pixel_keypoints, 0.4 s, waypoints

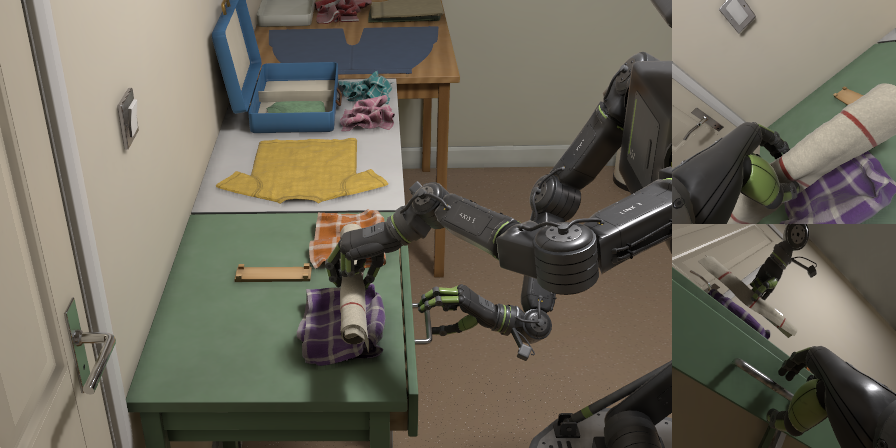R 198 198 1912, -93 30 22, -37 -81 -45, 50, tips 15 14 124, 24 79 126, 7 79 126, -10 40 66, -21 39 59. L 26 103 1680, -23 84 49, 97 21 9, 32, tips 15 -19 125, 24 -67 126, 6 -66 126, -10 -43 56, -22 -42 51. Base. Camera 1828, -3 -87 -50

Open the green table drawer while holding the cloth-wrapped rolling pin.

R644616500594657499584623501t500503500i500498500m500497500r500500500l500500500 L529499500523584499503578500t502475494i499512497m499511496r501500500l500500500
